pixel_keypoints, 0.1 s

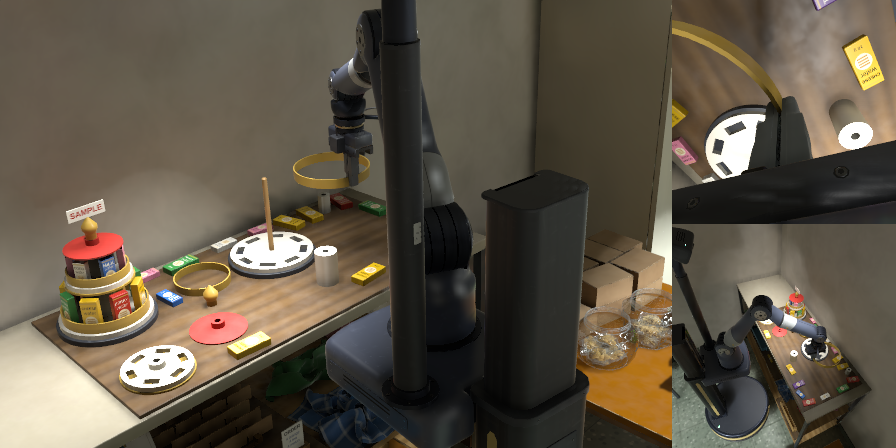R 37 -100 1866, 6 90 42, 54 33 -77, 1. Base. Camera 890, -6 -91 -42

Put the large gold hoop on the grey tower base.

R499333493500408491504410495 B500500500
